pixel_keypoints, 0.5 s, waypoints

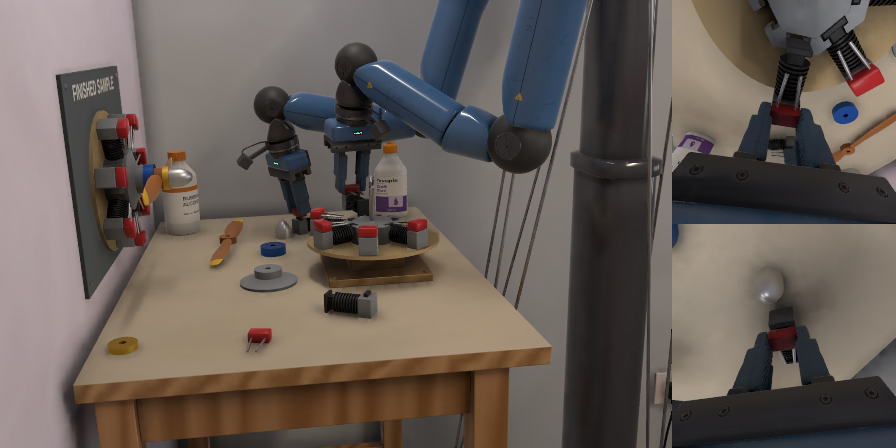R -79 -36 1516, 22 91 35, -56 -18 81, 29. L 27 -75 1335, -4 90 43, -94 11 -31, 30. Base. Camera 396, -4 -97 -25

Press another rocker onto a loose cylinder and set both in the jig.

R448403502465483510460482494 L517371504499464503529459505 B500500500
